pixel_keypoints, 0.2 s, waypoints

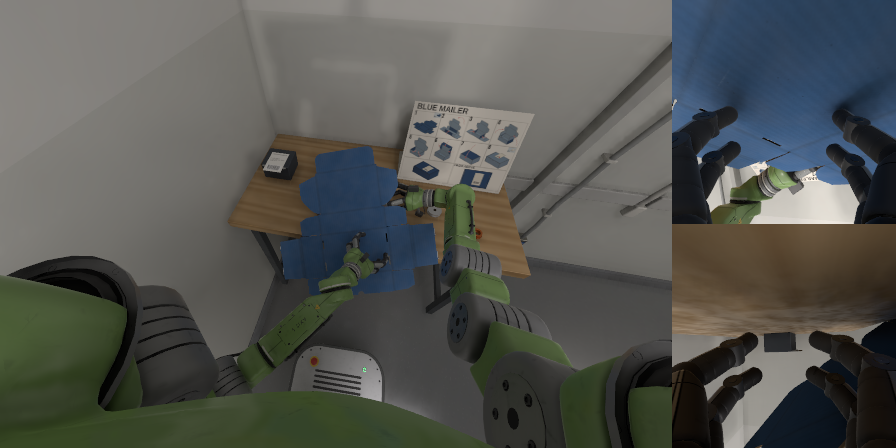R 181 -100 856, -83 -7 55, -41 75 -52, 44, tips 18 -30 147, 18 30 146, -18 29 146, -18 -29 146. L 120 84 772, 48 -34 81, -72 -68 14, 84, tips 18 50 147, 18 -49 147, -18 -50 147, -18 50 147. Base. Head 8 56. Camera 1580, 0 -56 -83

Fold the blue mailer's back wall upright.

R578460499549450502544471496t500500499i500500500m500501500r500500500 L518552507522517518546552497t500500500i500499500m500500500r500500500 B500500500
